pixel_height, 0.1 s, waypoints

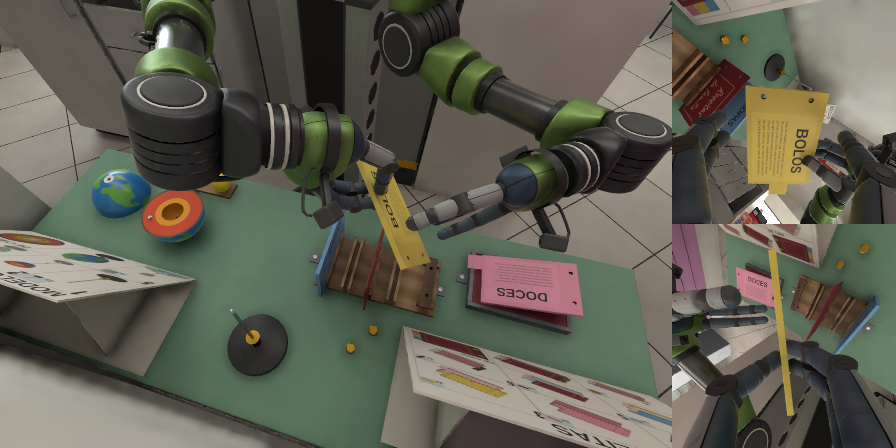R 41 341 276, 53 82 21, -82 56 -10, 1, tips 0 -9 144, 12 9 146, -12 9 146. L 122 374 246, -82 56 -9, -47 -76 -45, 120, tips 0 69 146, 12 -68 147, -12 -67 146. Base. Camera 653, -1 83 55, 100 1 0

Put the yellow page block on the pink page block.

R371190313500500500499t500520489i500481490m500483492 L418227270500500500493t500498501i500502501m500503501 B500500500
